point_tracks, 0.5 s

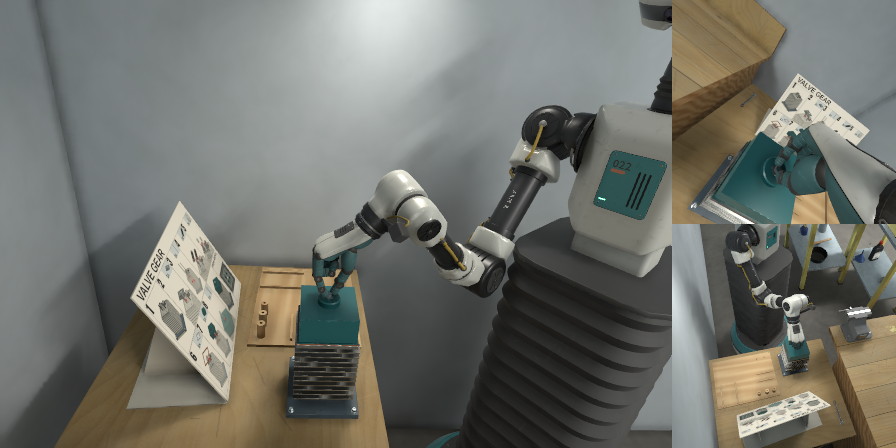R -11 124 786, -11 91 41, -99 -8 -10, 0, tips 11 39 125, 21 57 125, 7 44 69, -10 42 62, -22 41 56. Base. Camera 698, 8 -90 -43
0: (336.6, 231.6, 0.738)
1: (334.6, 288.8, 0.787)
2: (324.1, 288.1, 0.785)
3: (0.011, 0.039, 0.125)
4: (0.021, 0.057, 0.125)
5: (0.007, 0.044, 0.069)
6: (-0.010, 0.042, 0.062)
7: (-0.022, 0.041, 0.056)
base: (0.000, 0.000, 0.000)

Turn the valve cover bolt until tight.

0: (336.5, 232.1, 0.739)
1: (335.9, 289.1, 0.789)
2: (322.7, 288.3, 0.786)
3: (0.015, 0.033, 0.124)
4: (0.018, 0.062, 0.125)
5: (0.007, 0.044, 0.068)
7: (-0.022, 0.041, 0.055)
